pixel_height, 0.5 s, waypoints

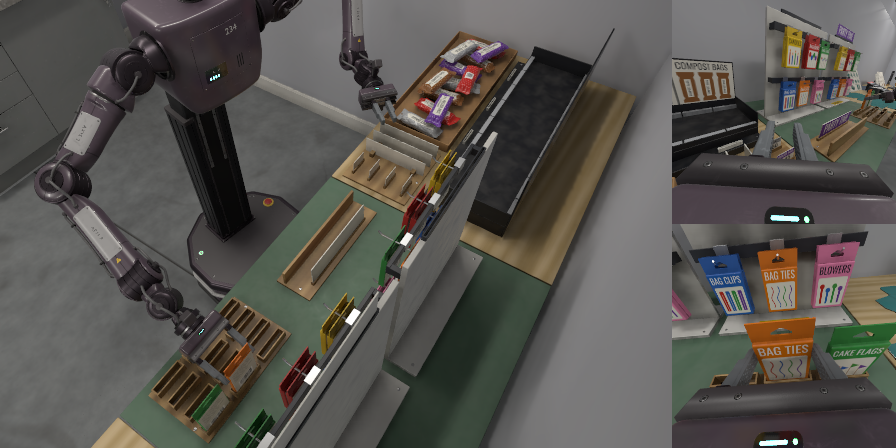R -226 1050 376, 75 42 -50, -55 0 -83, 76. L 150 974 1093, 28 6 -96, -96 0 -28, 26. Base. Camera 1153, 0 81 59, 100 0 0

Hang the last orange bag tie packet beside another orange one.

R268330142500500500497 L387118179 B500500500
